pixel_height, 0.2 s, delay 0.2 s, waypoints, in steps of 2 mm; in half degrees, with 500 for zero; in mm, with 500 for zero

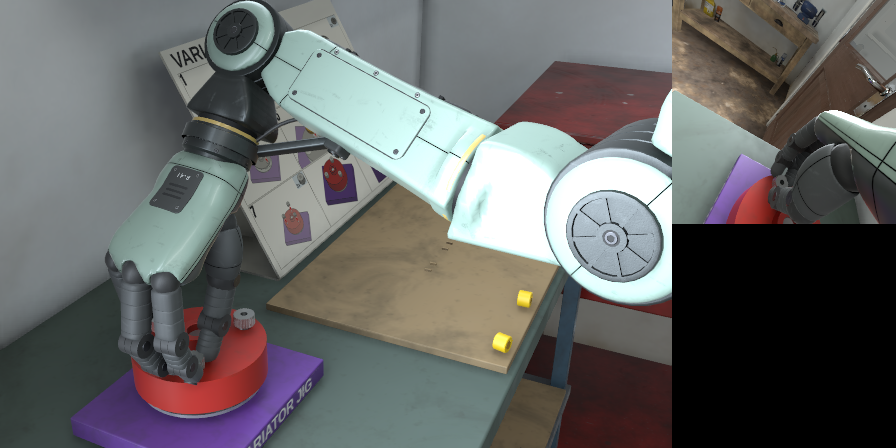R -122 386 555, 0 100 0, -56 0 -83, 11, tips 20 41 148, 31 71 149, 8 71 149, -14 51 68. Camera 1278, 0 43 90, 100 0 0

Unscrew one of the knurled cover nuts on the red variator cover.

R193352446501530499503t499498500i500502500m500502500r500500502
